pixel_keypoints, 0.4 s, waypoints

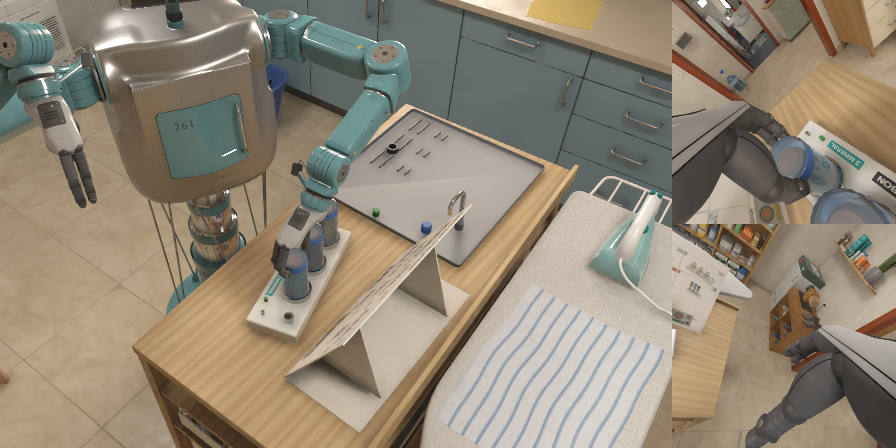R -427 -80 1054, 1 70 72, 43 65 -63, 96, tips 15 -12 123, 21 106 124, 4 106 125. L -88 76 1326, 0 69 72, 59 -58 56, 50, tips 15 -14 124, 24 -80 125, 6 -79 125. Base. Camera 1142, 0 -70 -72

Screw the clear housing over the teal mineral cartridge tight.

R224340500241398500253459500 L454493500469544492445559507t501476495i499513498m500513497 B500500500
